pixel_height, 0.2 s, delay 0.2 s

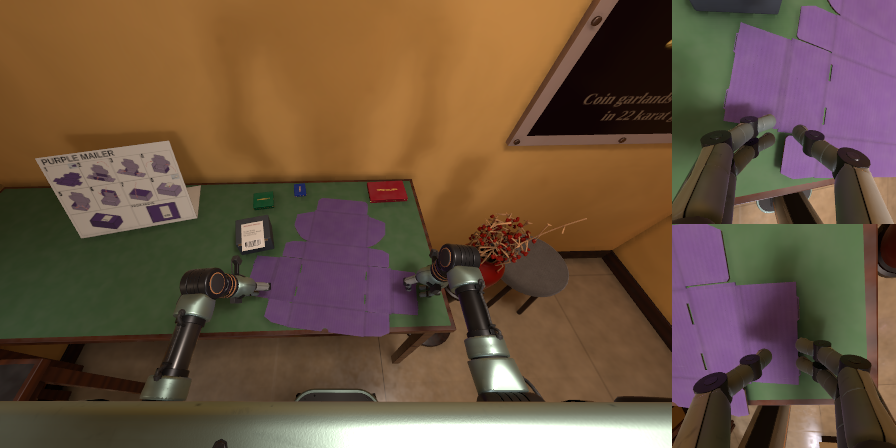R 253 768 321, -17 98 8, 98 18 -13, 26, tips 0 -22 146, 12 21 147, -12 21 147. L -232 746 313, 26 91 33, 96 -27 -1, 18, tips 0 18 145, 12 -17 147, -12 -17 147. Base. Head 0 53. Camera 816, 0 80 60, 100 0 0

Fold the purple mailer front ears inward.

R417285052493498498502t500499500i500501500m500501500 L250270056469516513511t500506500i500495500m500495500 B500500500
